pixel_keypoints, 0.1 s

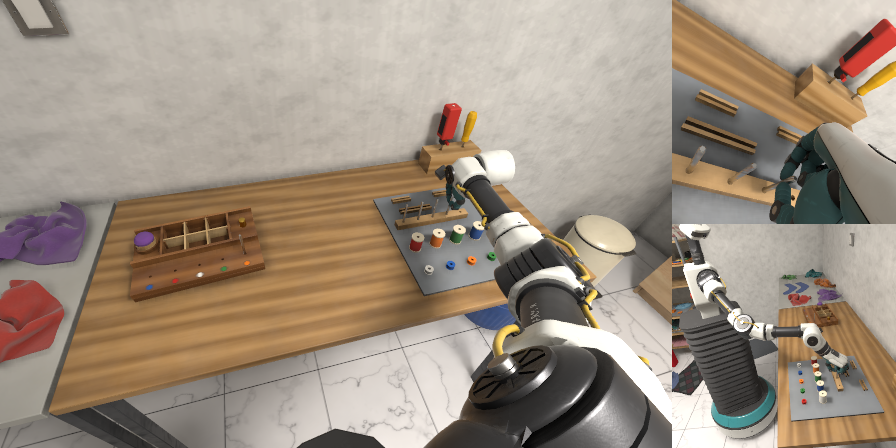R 324 -55 910, -1 72 70, 1 -70 72, 0, tips 17 36 106, 19 53 107, 7 44 68, -10 40 60, -21 40 54. Base. Head -37 43. Camera 1452, 2 -71 -70

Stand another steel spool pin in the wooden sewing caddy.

R626414493t500503499i501497498m500500498r500501499l501501499 B500500500 E501500
